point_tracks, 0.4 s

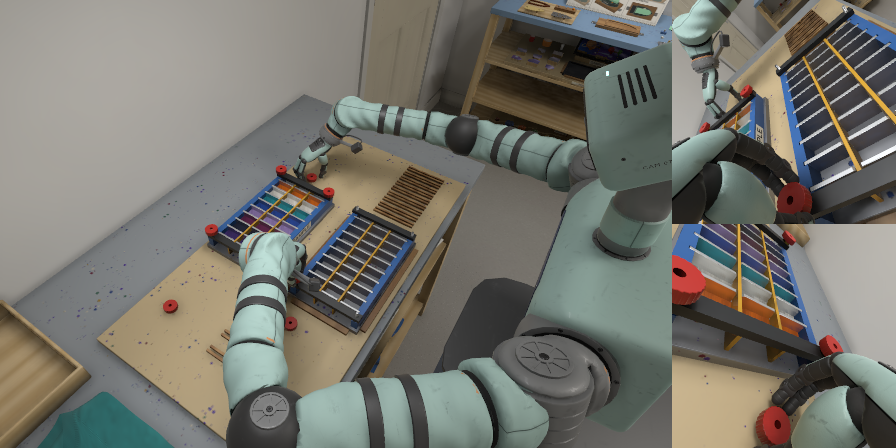R -65 -129 1143, -4 68 73, -95 20 -24, 36, tips 13 15 105, 20 64 105, 6 64 105. L -83 106 857, -5 68 73, -22 71 -68, 22, tips 13 -22 104, 20 -57 105, 5 -58 105. Base. Camera 784, 5 -68 -73
0: (311.4, 139.2, 1.055)
1: (321.2, 173.8, 1.150)
2: (301.3, 177.3, 1.136)
3: (0.013, 0.015, 0.105)
4: (0.020, 0.064, 0.105)
5: (0.006, 0.064, 0.105)
10: (293.1, 236.1, 0.770)
11: (291.5, 283.1, 0.843)
12: (297.3, 266.8, 0.872)
13: (0.013, -0.022, 0.104)
14: (0.020, -0.057, 0.105)
15: (0.005, -0.058, 0.105)
base: (0.000, 0.000, 0.000)

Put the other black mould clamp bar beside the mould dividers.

0: (311.4, 139.2, 1.055)
1: (321.1, 173.7, 1.150)
2: (301.3, 177.3, 1.136)
3: (0.013, 0.015, 0.104)
10: (292.7, 237.1, 0.773)
11: (290.6, 280.5, 0.851)
12: (297.5, 270.8, 0.869)
13: (0.013, -0.027, 0.103)
14: (0.020, -0.054, 0.105)
15: (0.005, -0.055, 0.104)
